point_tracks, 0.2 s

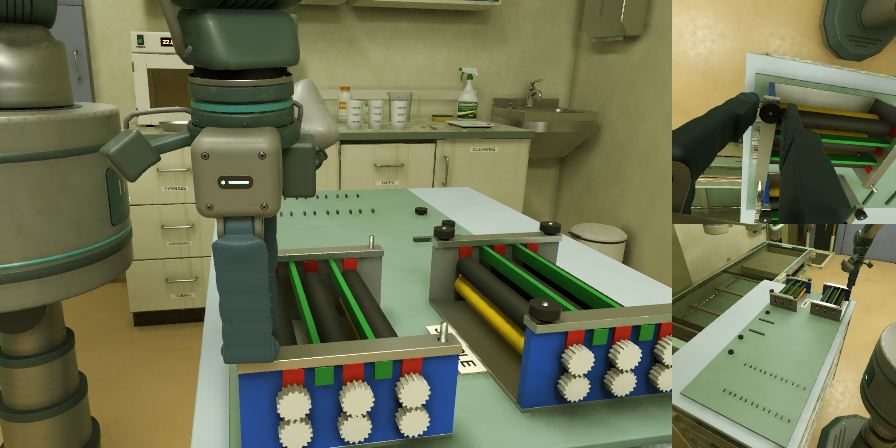R -60 70 386, -1 93 38, -7 -38 92, 29. Base. Camera 296, 1 -96 -28
0: (245.0, 160.1, 0.341)
1: (250.9, 337.9, 0.363)
2: (256.1, 301.2, 0.409)
base: (0.000, 0.000, 0.000)

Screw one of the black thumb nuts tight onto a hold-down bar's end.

0: (243.1, 159.4, 0.341)
1: (258.0, 335.8, 0.366)
2: (230.5, 303.4, 0.404)
